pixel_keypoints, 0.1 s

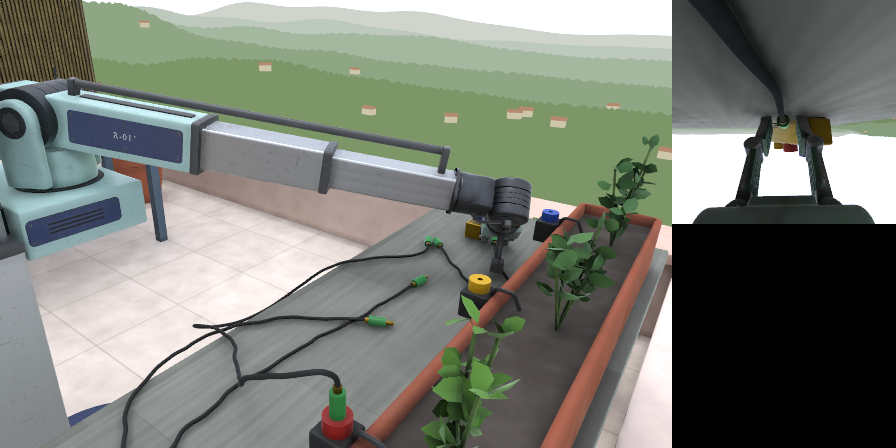R 349 30 1109, 18 30 94, -97 -10 22, 30. Base. Camera 477, 1 -92 -39

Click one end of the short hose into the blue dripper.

R664494500662519503652519497 B500500500
